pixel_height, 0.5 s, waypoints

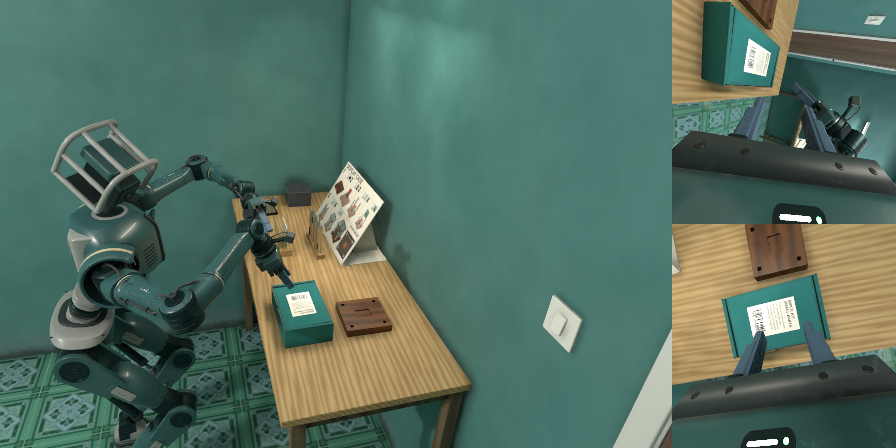R -104 833 1183, 49 86 14, 27 0 -96, 50. L -186 793 1378, 49 40 -77, 12 -91 -40, 50. Base. Camera 1029, 2 48 88, 100 -5 0

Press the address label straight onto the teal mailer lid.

done
